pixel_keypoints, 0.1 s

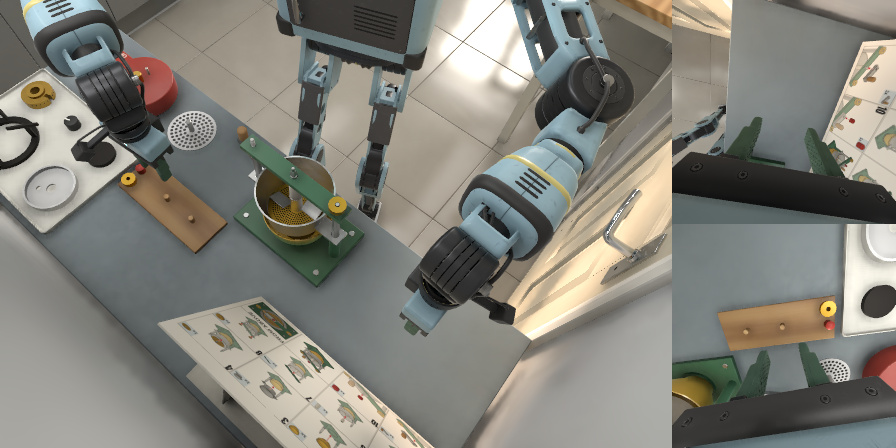R -341 -107 886, -3 43 90, -82 -53 23, 41. L 141 139 749, -2 43 90, -65 68 -34, 60. Base. Camera 884, 3 -43 -90

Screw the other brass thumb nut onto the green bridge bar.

R279358537315425533292404531 L604594500
